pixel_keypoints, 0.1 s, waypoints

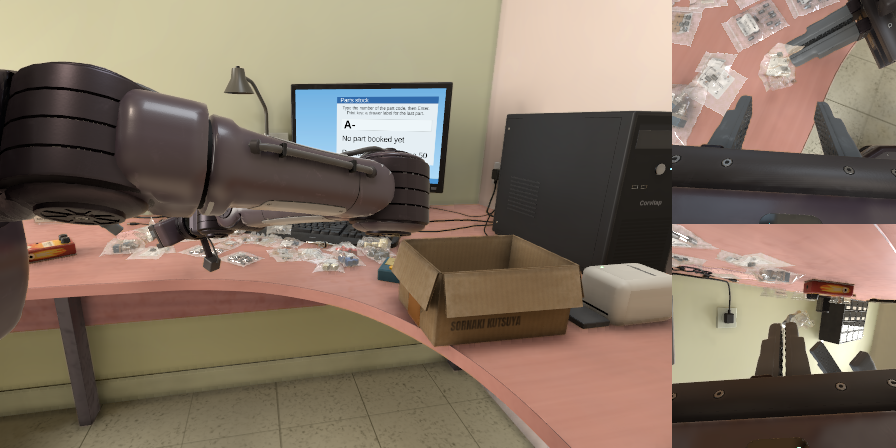R -379 17 800, -79 15 60, -51 38 -77, 3. L -452 -3 761, 51 62 59, 52 32 -79, 60. Camera 321, 1 -96 -26

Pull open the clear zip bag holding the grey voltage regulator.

R354498500329506503318514497 L225440492280507522281492479
